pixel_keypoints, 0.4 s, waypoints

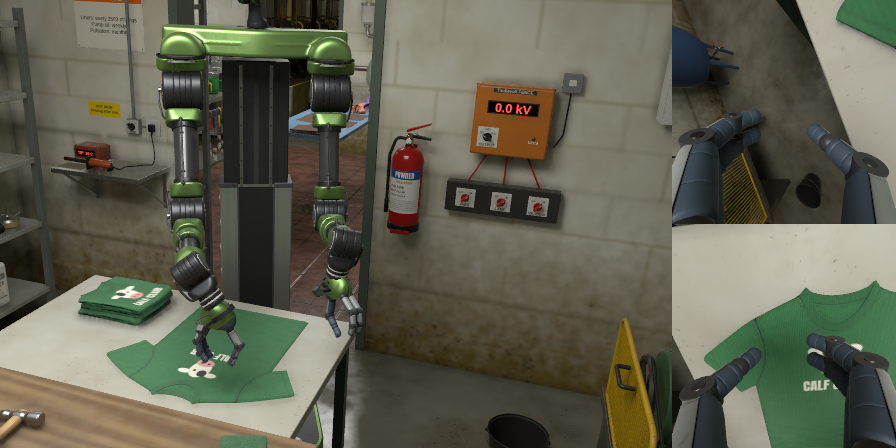R -292 333 1593, -4 94 34, -95 -14 27, 49, tips 0 -34 145, 12 33 146, -12 33 146. L 25 281 1685, 19 97 -12, -61 21 76, 50, tips 0 34 145, 12 -33 146, -12 -33 146. Base. Camera 1768, 4 -94 -33

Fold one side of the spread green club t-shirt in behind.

R382643503397711503369702504t500500500i500500500m500500500 L465577558458639566481640574t500500500i500500500m500500500 B500500500
